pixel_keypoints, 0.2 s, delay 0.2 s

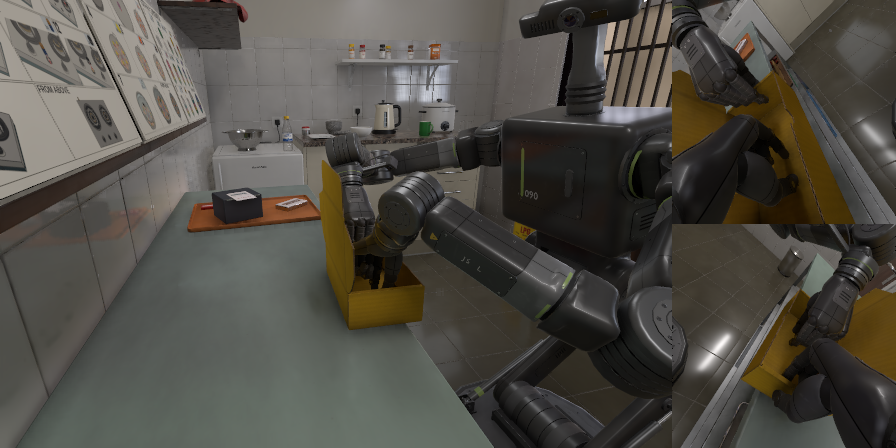R 53 58 775, 0 94 35, 19 34 -92, 0, tips 16 39 123, 16 56 124, 7 45 63, -10 43 56, -22 41 51. L 77 123 661, -6 95 31, 28 31 -91, 12, tips 15 -28 124, 16 -65 125, 7 -44 72, -10 -41 65, -21 -39 59. Base. Camera 1169, -1 -95 -33

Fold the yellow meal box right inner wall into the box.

R525462502523539503525545503t502520492i503483493m500500500r500500500l500500501 L551480466549585460540570474t500506500i499493500m500500501r500500501l500500500 B500500500
